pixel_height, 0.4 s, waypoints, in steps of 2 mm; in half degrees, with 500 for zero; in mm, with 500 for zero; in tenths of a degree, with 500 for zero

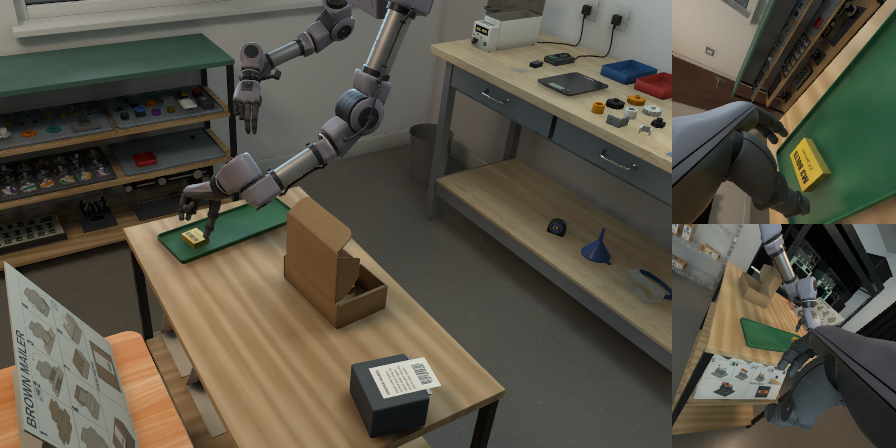R -213 827 1787, 0 97 -25, 0 -25 -97, 47, tips 15 16 125, 23 78 126, 5 78 126, -11 40 66, -27 38 59. L -313 906 1369, -33 91 -24, 68 5 -73, 80, tips 15 1 124, 25 -95 126, 5 -94 125, -11 -40 66, -27 -38 59. Base. Camera 1742, 2 54 84, 100 -4 0

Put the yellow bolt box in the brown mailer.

R252126457500500500499t500500500i500500500m500500500r500500500 L196234402499499500485t500492500i500508500m500508500r500500500l500500500 B500500500
